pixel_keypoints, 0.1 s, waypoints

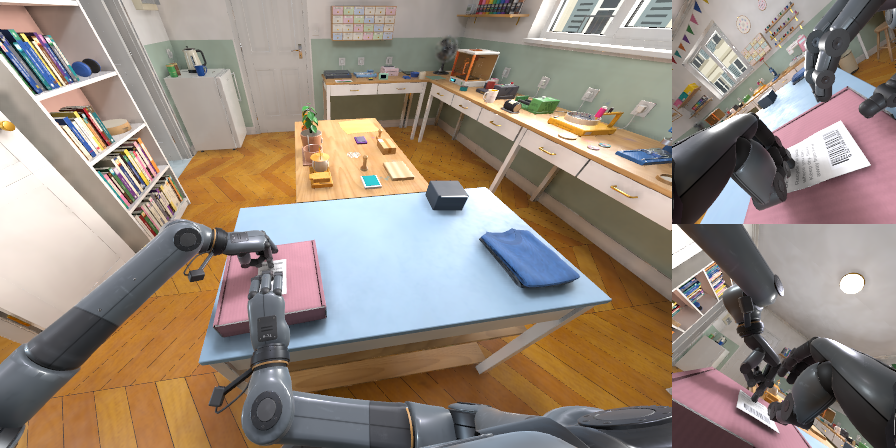R -157 152 507, -16 -17 97, -8 -98 -18, 37, tips 17 20 124, 26 74 124, 6 74 125, -15 74 121. L -185 108 620, 25 63 74, -87 48 -11, 0, tips 24 -44 81, 23 -47 124, 6 -44 75, -13 -40 67. Base. Head -9 43. Camera 580, 0 -73 -68

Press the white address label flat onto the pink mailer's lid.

R421650482432620487429581484t500500500i500500500m500501500r500500500 L409520504430560503436555504t501499501i500502500m500500500r500499501 B500500500 E496500
